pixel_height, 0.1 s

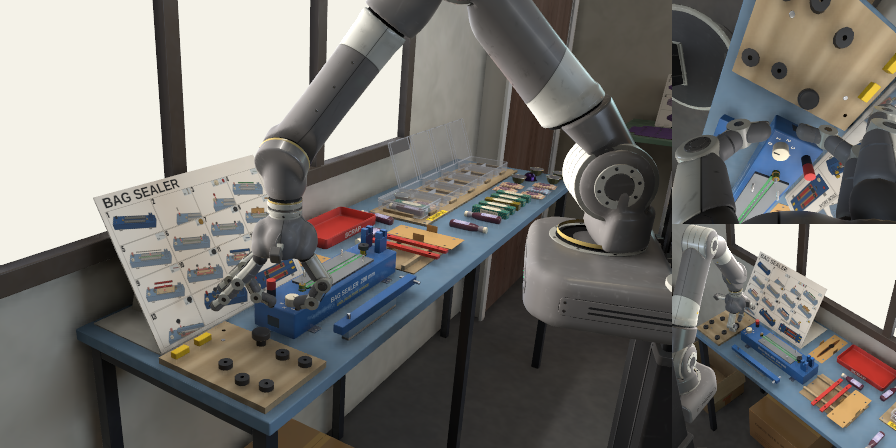R -78 526 1020, -1 100 0, -99 -1 14, 31, tips 0 -28 157, 30 118 163, 0 26 160, -30 124 157. Base. Camera 595, 1 34 94, 100 -3 0

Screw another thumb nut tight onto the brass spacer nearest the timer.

R259324052500483500499t500500500i500503497m500500500r500500500 B500500500
